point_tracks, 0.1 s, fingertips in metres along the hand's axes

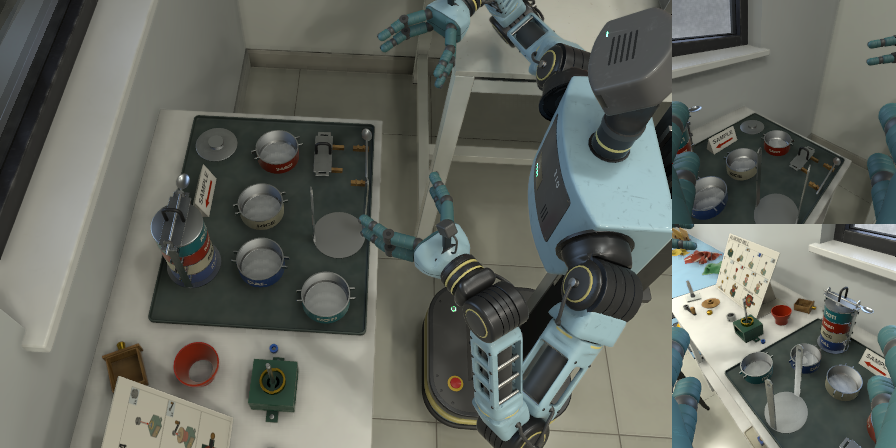R 141 -306 1134, -66 75 -10, -72 -60 35, 112, tips 19 -66 131, 19 66 131, -19 66 131, -19 -66 131. L 104 -26 966, -53 -67 52, 84 -51 20, 112, tips 19 66 131, 19 -66 131, -19 -66 131, -19 66 131. Base. Camera 1260, 0 -50 -87
0: (453.3, 10.6, 1.145)
1: (439.5, 75.4, 1.111)
2: (384.6, 39.4, 1.156)
3 thumb: (0.019, -0.066, 0.131)
4 index: (0.019, 0.066, 0.131)
5 middle: (-0.019, 0.066, 0.131)
6 ring: (-0.019, -0.066, 0.131)
10: (448.9, 259.8, 0.903)
11: (435.2, 185.4, 0.979)
12: (366.4, 227.4, 0.953)
13 thumb: (0.019, 0.066, 0.131)
14 index: (0.019, -0.066, 0.131)
15 middle: (-0.019, -0.066, 0.131)
16 ring: (-0.019, 0.066, 0.131)
base: (0.000, 0.000, 0.000)

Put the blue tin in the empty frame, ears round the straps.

0: (453.1, 10.6, 1.145)
1: (439.3, 75.4, 1.111)
2: (384.4, 39.4, 1.156)
10: (448.6, 260.0, 0.903)
11: (434.9, 185.6, 0.979)
12: (366.1, 227.7, 0.953)
base: (0.025, -0.049, 0.071)
